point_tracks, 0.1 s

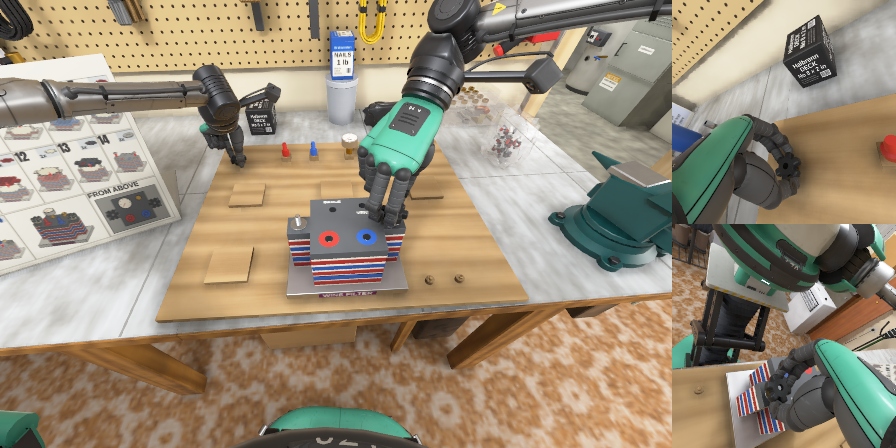R 80 -21 361, -5 71 70, -60 54 -59, 23, tips 14 27 124, 24 67 126, 5 64 124, -10 42 57, -22 41 52. L -241 -163 631, -2 65 76, 53 65 -54, 26, tips 15 -27 124, 24 -69 125, 6 -69 125, -11 -43 56, -22 -42 51. Base. Head 3 44. Camera 394, 0 -66 -75
0: (414.3, 124.3, 0.276)
1: (398.4, 200.2, 0.373)
2: (384.1, 215.9, 0.348)
3: (0.014, 0.027, 0.124)
4: (0.024, 0.067, 0.126)
5: (0.005, 0.064, 0.124)
6: (-0.010, 0.042, 0.057)
7: (-0.022, 0.041, 0.052)
10: (221.6, 108.9, 0.540)
11: (240.1, 161.9, 0.619)
12: (234.1, 152.1, 0.644)
13: (0.015, -0.027, 0.124)
14: (0.024, -0.069, 0.125)
15: (0.006, -0.069, 0.125)
16: (-0.011, -0.043, 0.056)
17: (-0.022, -0.042, 0.051)
base: (0.000, 0.000, 0.000)
head: (0.054, 0.766)

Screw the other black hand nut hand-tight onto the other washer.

0: (419.9, 128.4, 0.273)
1: (401.1, 207.5, 0.365)
2: (384.2, 212.0, 0.355)
3: (0.018, 0.032, 0.123)
4: (0.023, 0.063, 0.125)
5: (0.006, 0.064, 0.125)
6: (-0.010, 0.042, 0.059)
7: (-0.021, 0.040, 0.055)
10: (221.7, 108.7, 0.539)
11: (239.1, 160.2, 0.622)
12: (235.1, 153.6, 0.639)
13: (0.018, -0.053, 0.115)
14: (0.022, -0.056, 0.122)
15: (0.006, -0.056, 0.120)
16: (-0.011, -0.043, 0.055)
17: (-0.021, -0.041, 0.052)
head: (0.053, 0.764)
